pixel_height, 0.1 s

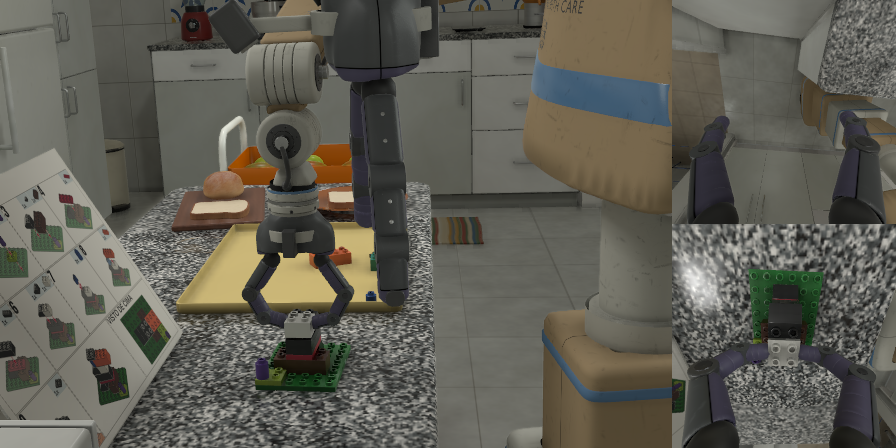R -60 414 1053, 0 100 0, 99 0 -16, 26, tips 0 -22 129, 0 21 130. L 18 149 520, 0 100 0, -6 0 100, 126, tips 0 75 146, 0 -74 147. Base. Camera 473, -1 26 97, 100 4 0

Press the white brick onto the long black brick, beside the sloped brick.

R300333053500500500485t500513494i500479489 L377237323500500500500
